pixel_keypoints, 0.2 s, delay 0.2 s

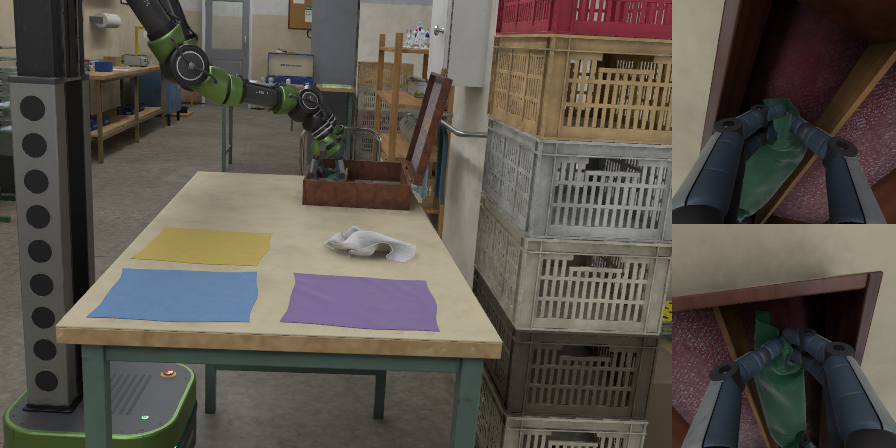R -28 -99 2013, -5 97 25, -100 -6 4, 0, tips 0 -9 145, 12 7 146, -12 8 146. L -19 -150 2214, -4 97 24, 96 -3 29, 0, tips 0 9 145, 12 -7 146, -12 -7 147. Base. Camera 1286, 5 -97 -25

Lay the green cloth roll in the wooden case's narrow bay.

R491381500495446500484445501t500494502i500507500m500508501 L494366500498425500488425499t500506500i500494500m500492500 B500500500
